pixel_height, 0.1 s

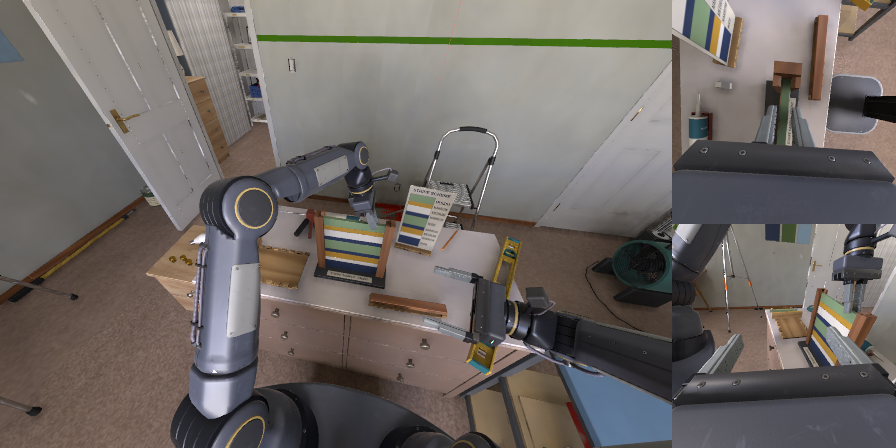R 213 439 248, -89 13 44, 42 -15 90, 110. L 116 466 505, 35 93 -7, -20 0 -98, 19. Base. Camera 739, 0 68 73, 100 0 0

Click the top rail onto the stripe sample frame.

R429298267484489486460 L369215304500496500540 B500500500
